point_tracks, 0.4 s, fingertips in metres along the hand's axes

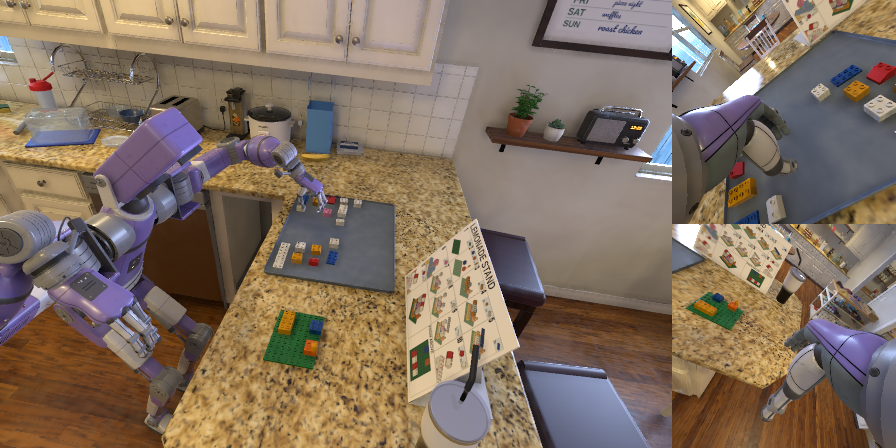R -377 190 608, -8 81 58, 96 22 -18, 96, tips 15 -12 123, 21 106 124, 4 106 125, -13 107 122. L -96 -63 1283, -8 80 59, -98 -16 9, 40, tips 15 -19 124, 24 -74 125, 6 -74 125, -10 -41 66. Base. Camera 782, 8 -81 -58
0: (102.2, 281.7, 0.538)
1: (96.8, 320.5, 0.619)
2: (151.8, 338.5, 0.598)
3 thumb: (0.015, -0.012, 0.123)
4 index: (0.021, 0.106, 0.124)
5 middle: (0.004, 0.106, 0.125)
6 ring: (-0.013, 0.107, 0.122)
10: (310.8, 178.3, 1.212)
11: (301.7, 205.1, 1.286)
12: (317.3, 207.6, 1.280)
13 thumb: (0.015, -0.019, 0.124)
14 index: (0.024, -0.074, 0.125)
15 middle: (0.006, -0.074, 0.125)
16 ring: (-0.010, -0.041, 0.066)
base: (0.000, 0.000, 0.000)

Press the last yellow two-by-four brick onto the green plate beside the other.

0: (102.2, 281.8, 0.538)
1: (96.7, 320.6, 0.619)
2: (151.8, 338.6, 0.598)
10: (313.8, 166.0, 1.291)
11: (305.0, 191.9, 1.365)
12: (319.8, 194.2, 1.359)
15 middle: (0.006, -0.075, 0.125)
